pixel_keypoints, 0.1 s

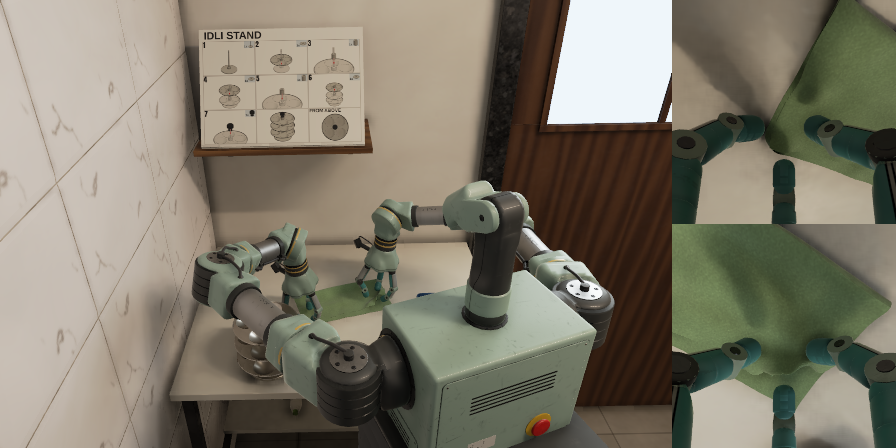R 111 189 1505, -12 87 48, 95 -4 30, 39, tips 0 -28 147, 23 14 147, -24 14 147. L -78 235 1433, 13 81 57, 23 -58 78, 35, tips 0 25 147, 22 -13 147, -22 -13 147. Base. Camera 959, -2 -86 -51

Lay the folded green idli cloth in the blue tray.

R541529485521586485546580492t500490500i509505500m491505500 L461554480473596484466620479t500503500i502498500m498498501 B500500500
